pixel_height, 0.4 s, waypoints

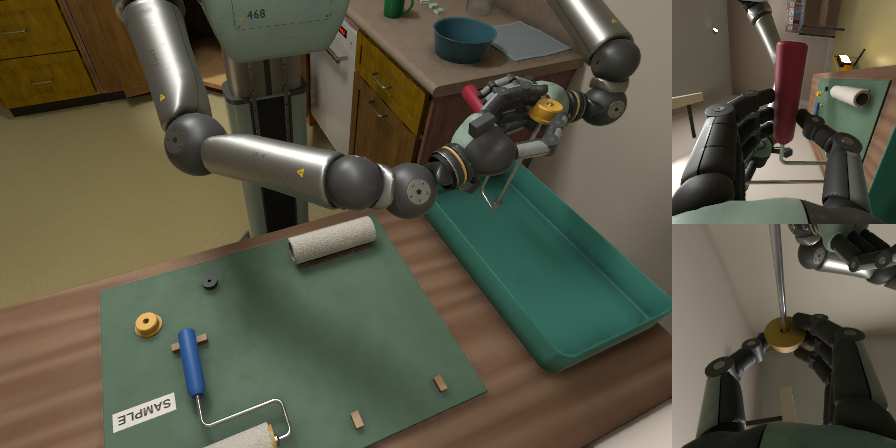R 310 311 509, 85 -27 45, -47 -2 88, 32, tips 0 -24 145, 23 18 146, 0 26 147, -23 19 146. L 294 401 658, -99 -1 -14, -1 100 0, 21, tips 0 22 144, 23 -17 146, 0 -17 146, -23 -17 146. Base. Camera 677, 2 74 67, 100 -3 0

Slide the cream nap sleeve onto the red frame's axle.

R525147302500500500485t500508498i500499500m500491498r500498499 L487109276500500500486t500468484i500517493m500517493r500517493 B500500500
